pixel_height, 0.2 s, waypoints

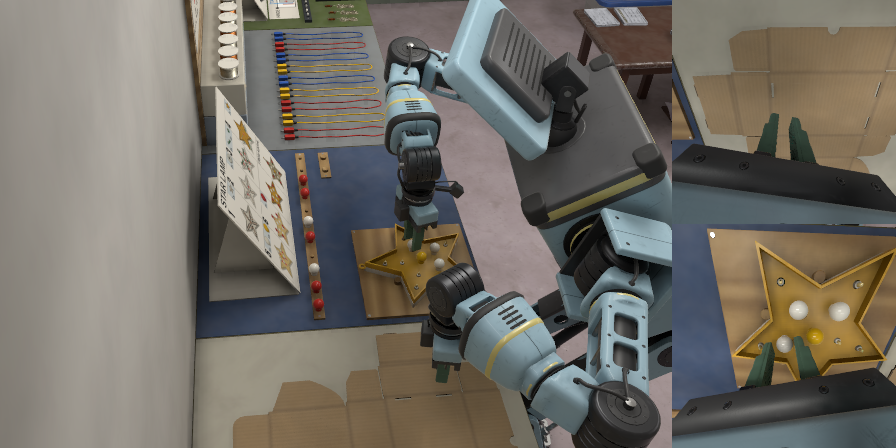R 187 1168 1250, 0 100 0, 36 0 -93, 29. L 205 1110 849, 1 100 0, -13 0 -99, 16. Base. Camera 1222, 1 67 74, 100 -1 0

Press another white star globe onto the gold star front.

R403232079 L441370112 B500500500
